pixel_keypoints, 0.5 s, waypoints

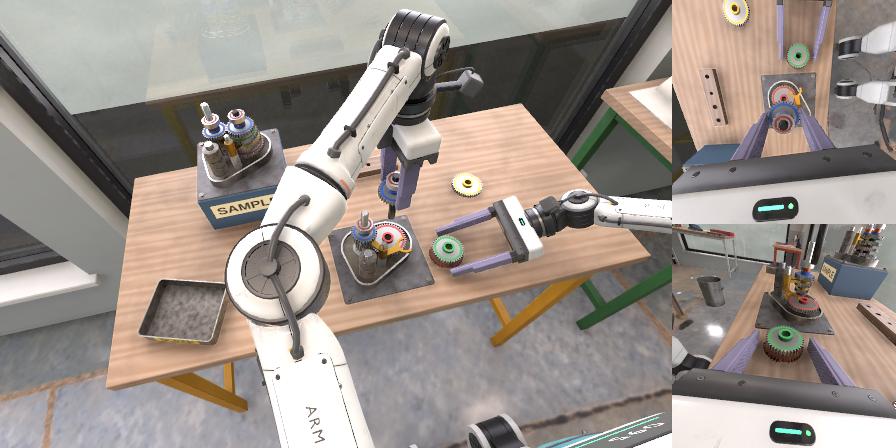R 247 58 753, -90 34 28, -14 -82 56, 90. L 105 -62 610, 5 55 83, 31 78 -54, 56. Base. Camera 684, -5 -56 -83

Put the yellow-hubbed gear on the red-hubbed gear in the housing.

R688489464637551467620485470 L565368497566466502550425493 B500500500
